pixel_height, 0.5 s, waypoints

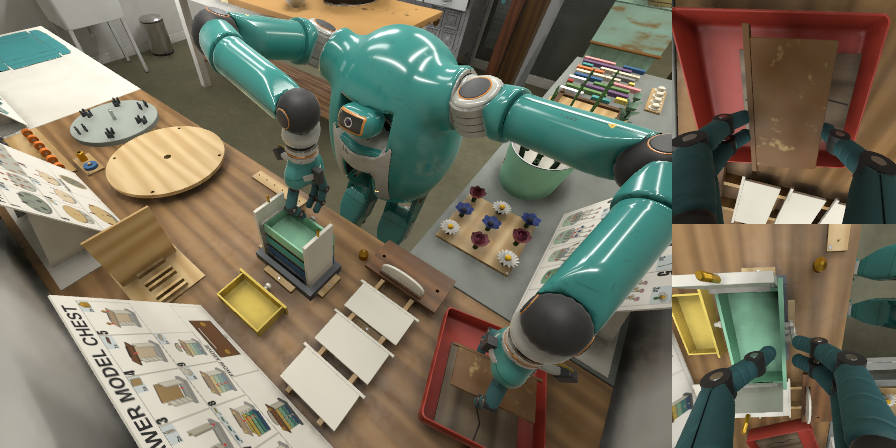R -56 503 477, 1 100 0, 64 -1 77, 17, tips 0 -18 146, 12 17 147, -12 16 147. L 275 592 159, 3 100 2, -44 3 -90, 74, tips 0 48 145, 12 -44 146, -12 -43 146. Base. Camera 668, 1 76 65, 100 -1 0

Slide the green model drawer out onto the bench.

R307214145499501500501t500499500i500499500m500500500 L478379048500500500485t500488499i500509499m500509499
